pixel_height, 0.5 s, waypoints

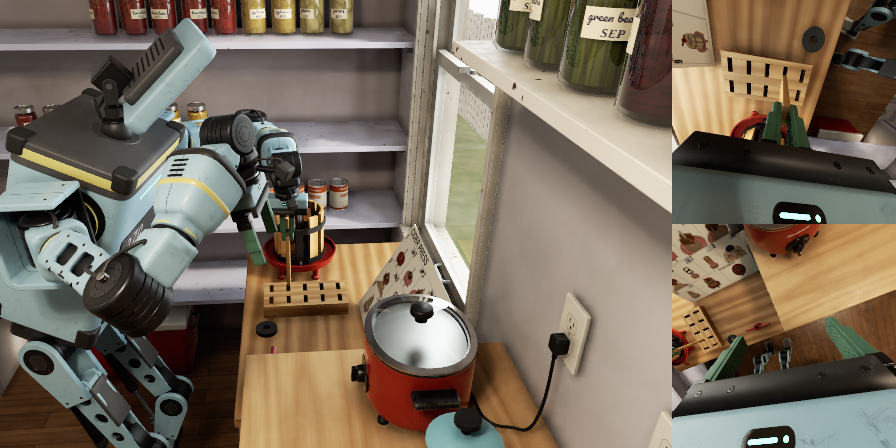R -125 514 924, 26 97 -2, -7 0 -100, 110. L -126 760 1400, -1 100 -1, -100 -1 -2, 9. Base. Camera 1004, 0 46 89, 100 -1 0

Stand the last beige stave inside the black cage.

R264241490 L291209293499567500491 B500500500
